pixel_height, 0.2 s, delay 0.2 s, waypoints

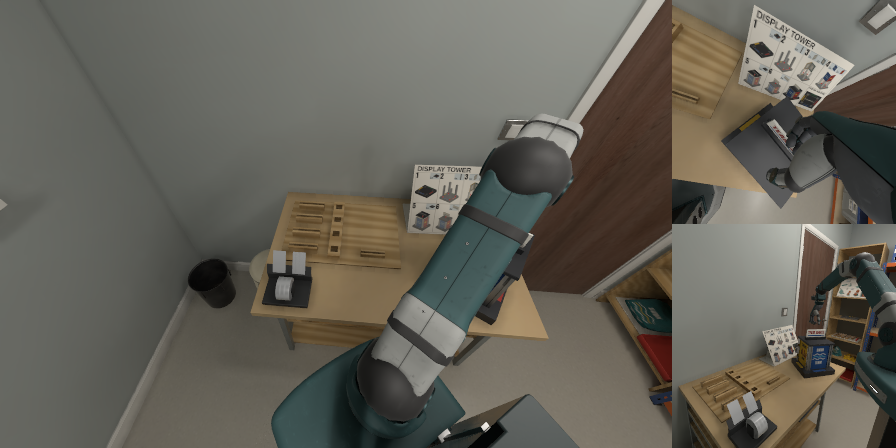R 456 557 541, -25 85 -47, 42 53 74, 24, tips 16 29 125, 23 67 96, 4 69 101. Base. Head -30 48. Camera 940, 0 74 67, 100 0 0

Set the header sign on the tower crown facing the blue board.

R476214391509494493499t500500499i500500500m500500500 B500500500
